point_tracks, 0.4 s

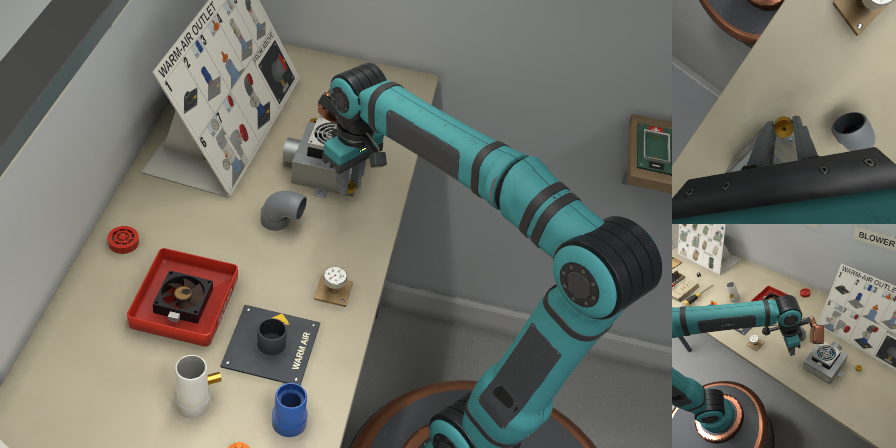R 25 -75 1812, -7 70 71, -75 43 -50, 24. Camera 1326, 8 -70 -71
0: (353.7, 135.8, 1.727)
1: (356.7, 178.9, 1.824)
2: (339.5, 188.6, 1.801)

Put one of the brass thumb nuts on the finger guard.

0: (355.8, 115.9, 1.709)
1: (349.0, 159.1, 1.807)
2: (350.4, 171.4, 1.783)
